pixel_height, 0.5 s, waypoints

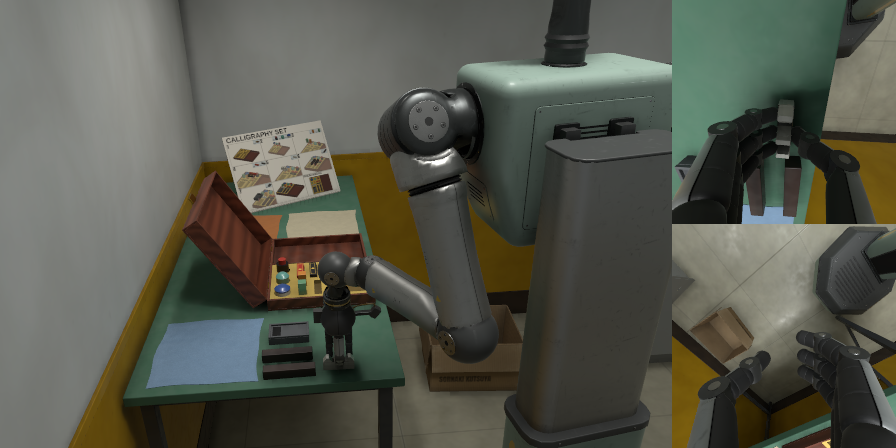R 506 701 1380, 0 100 0, -46 0 -89, 30, tips 0 -25 145, 23 23 147, 0 23 146, -23 23 146. L -24 825 1046, 0 100 5, 2 5 -100, 11, tips 0 15 145, 23 -15 146, 0 -14 147, -23 -14 147. Base. Camera 858, -2 42 91, 100 4 0

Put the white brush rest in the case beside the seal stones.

R530234157500500500499t500500500i500500499m500500500r500499499 L337334083500505499489t500487495i500507497m500508497r500507497
